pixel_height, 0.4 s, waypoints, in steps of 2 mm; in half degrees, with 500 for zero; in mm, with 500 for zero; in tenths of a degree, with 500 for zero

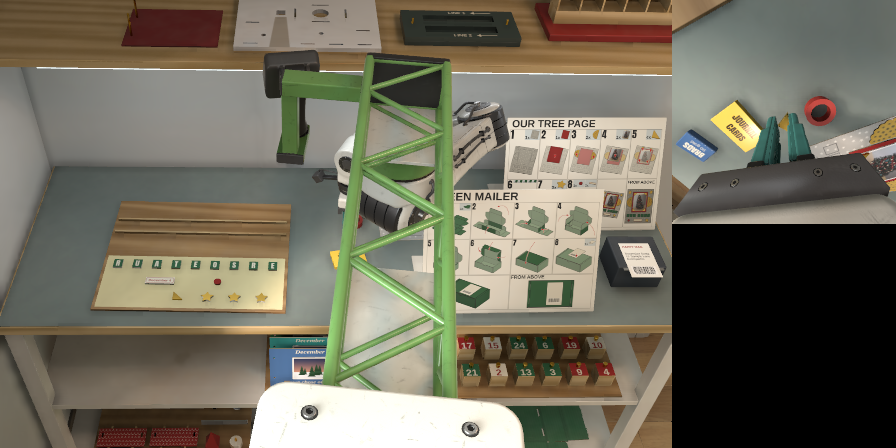R 79 1375 1431, 0 100 0, 19 0 98, 16. Base. Camera 2225, 2 69 72, 100 -3 0

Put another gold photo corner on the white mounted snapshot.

R392209425500439500495 B500500500
